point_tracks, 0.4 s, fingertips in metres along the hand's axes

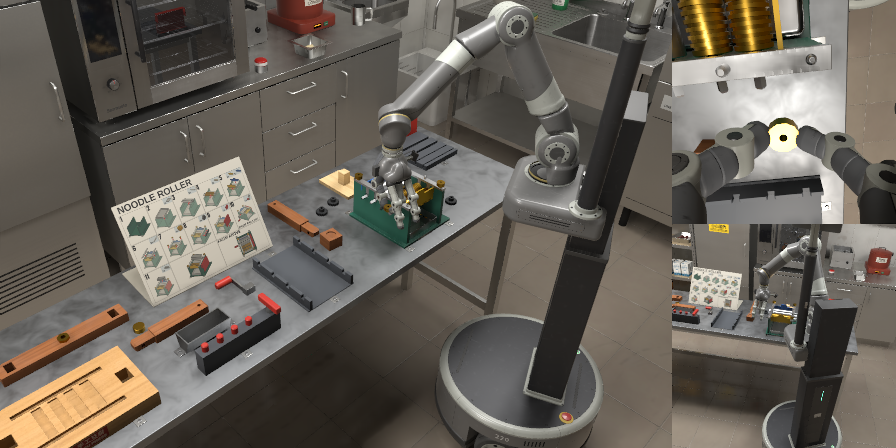R 158 -59 1941, -1 82 58, 56 48 -67, 18, tips 0 -23 175, 30 95 176, 0 19 176, -30 96 176. Base. Camera 2115, 1 -81 -59
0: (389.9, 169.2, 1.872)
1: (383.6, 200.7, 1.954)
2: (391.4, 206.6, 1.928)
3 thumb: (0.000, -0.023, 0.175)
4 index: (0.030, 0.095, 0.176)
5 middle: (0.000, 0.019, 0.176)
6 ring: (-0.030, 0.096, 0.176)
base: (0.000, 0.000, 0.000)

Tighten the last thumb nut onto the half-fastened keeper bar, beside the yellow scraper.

0: (408.3, 157.2, 1.865)
1: (402.5, 190.2, 1.943)
2: (408.4, 193.3, 1.929)
3 thumb: (0.000, -0.002, 0.166)
4 index: (0.030, 0.094, 0.176)
5 middle: (0.000, -0.010, 0.162)
